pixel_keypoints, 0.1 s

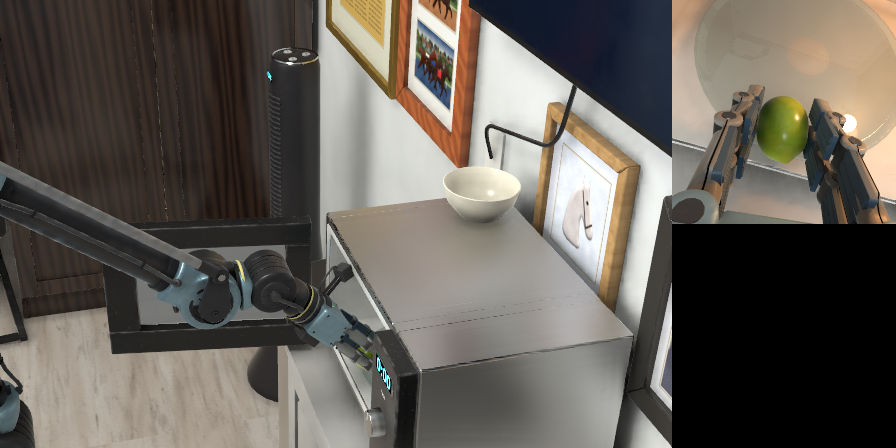R 59 216 1744, 66 50 56, 36 45 -82, 44. Camera 1073, 2 -88 -48

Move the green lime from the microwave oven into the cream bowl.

R463625492506658491519686493
